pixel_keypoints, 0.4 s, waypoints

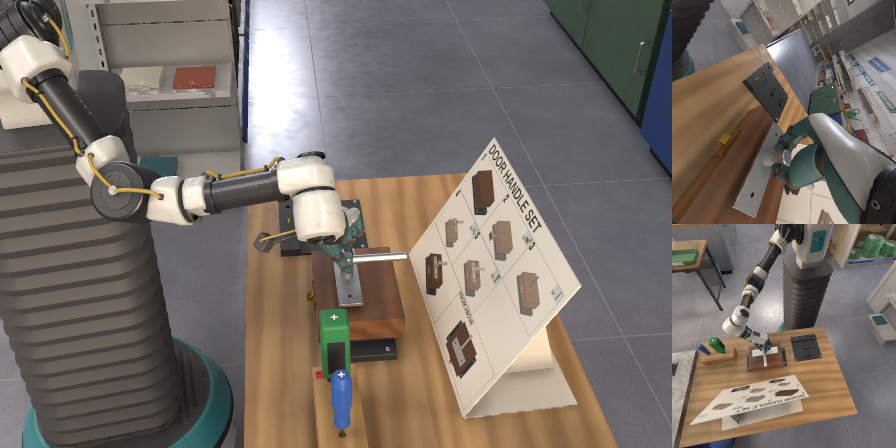R 17 63 1386, 35 69 63, -10 -64 76, 17, tips 15 29 124, 24 60 126, 6 61 125, -10 43 56, -22 42 51. Base. Camera 1010, -1 -80 -60

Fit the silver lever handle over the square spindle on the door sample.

R484481502508559505507546497t502515496i498490497m500495498r500500500l501499500 B500500500
